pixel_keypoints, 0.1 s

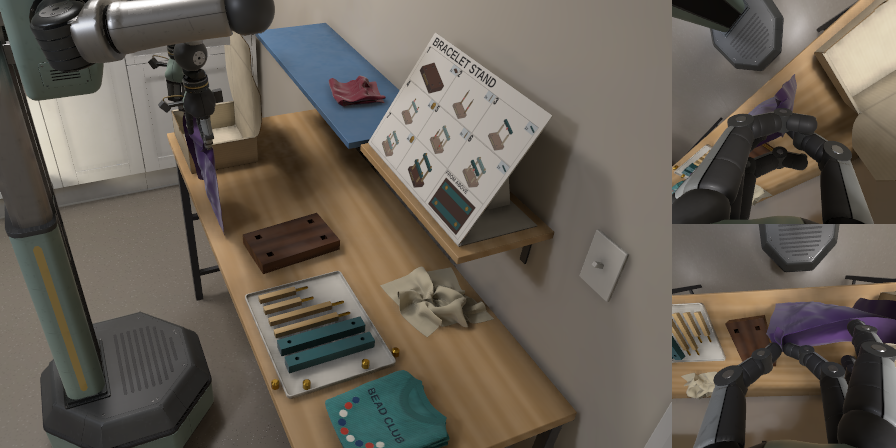R -329 -211 1581, 3 78 62, -41 -56 72, 1, tips 0 -12 145, 23 77 145, 0 6 145, -23 77 145. L -410 -326 1721, 0 80 60, 36 -56 74, 1, tips 0 9 144, 23 18 115, 0 -9 146, -23 18 115. Base. Camera 1113, 3 -79 -61

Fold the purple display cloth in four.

R366315505375381507374377503t500507497i500500500m500491496r500500500 L349266504356326502354329506t500497499i500500500m500507497r500500500 B500500500
